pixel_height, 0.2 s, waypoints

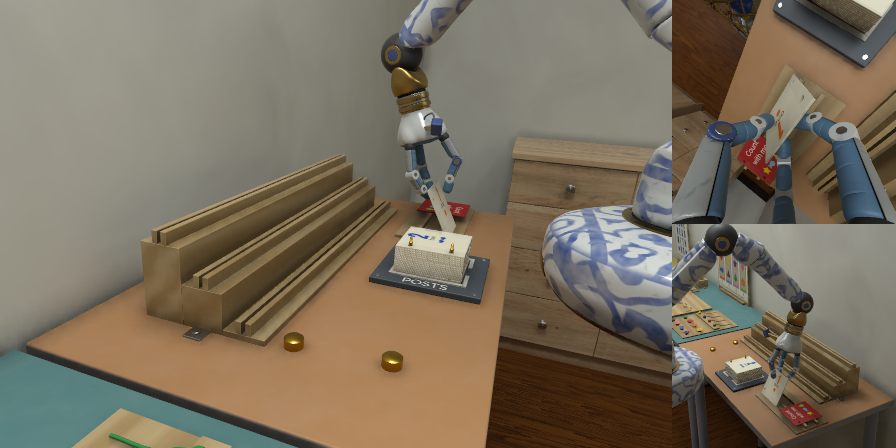R 197 211 878, 32 94 -11, -88 34 34, 26, tips 0 -21 147, 18 11 147, -18 10 147. Base. Camera 301, 1 31 95, 100 -5 0

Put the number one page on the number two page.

R425195074500501501506t500496500i504502500m496502500 B500500500
